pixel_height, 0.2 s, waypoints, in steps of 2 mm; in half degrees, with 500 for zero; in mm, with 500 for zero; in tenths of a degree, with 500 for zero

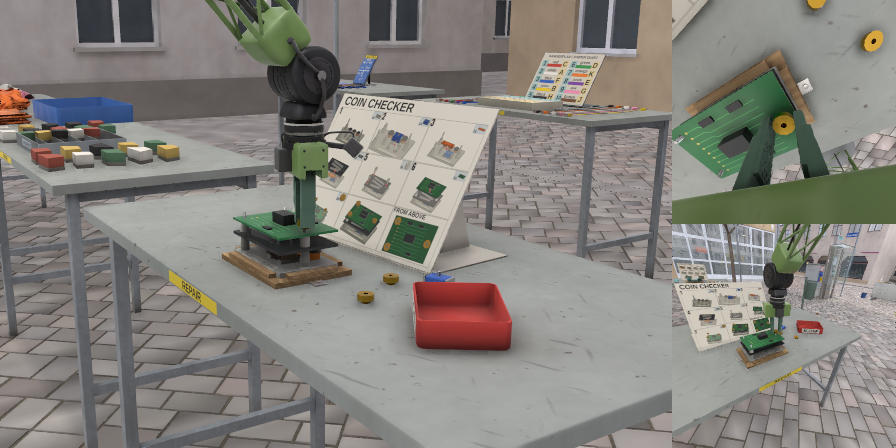R -50 309 1241, 0 100 0, 31 0 -95, 25. Base. Camera 1245, 0 24 97, 100 0 0

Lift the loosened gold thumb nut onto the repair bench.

R304223470500491500488
